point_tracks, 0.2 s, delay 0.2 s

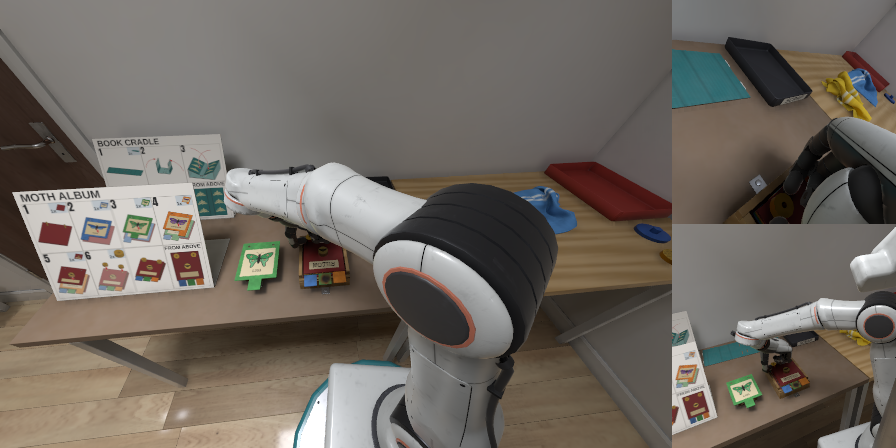R -77 53 706, 0 70 71, 87 -35 35, 15, tips 24 41 154, 24 93 156, 9 62 105, -14 57 93, -30 55 85. Base. Camera 594, 0 -71 -70
0: (307.3, 211.6, 0.621)
1: (305.5, 241.9, 0.700)
2: (315.6, 237.7, 0.713)
3: (0.024, 0.041, 0.154)
4: (0.024, 0.093, 0.156)
5: (0.009, 0.062, 0.105)
6: (-0.014, 0.057, 0.093)
7: (-0.030, 0.055, 0.085)
base: (0.000, 0.000, 0.000)

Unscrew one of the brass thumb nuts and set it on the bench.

0: (307.1, 211.7, 0.622)
1: (305.2, 240.6, 0.705)
2: (315.2, 239.1, 0.710)
3: (0.024, 0.044, 0.153)
4: (0.024, 0.090, 0.155)
5: (0.009, 0.062, 0.103)
6: (-0.014, 0.057, 0.092)
7: (-0.030, 0.055, 0.083)
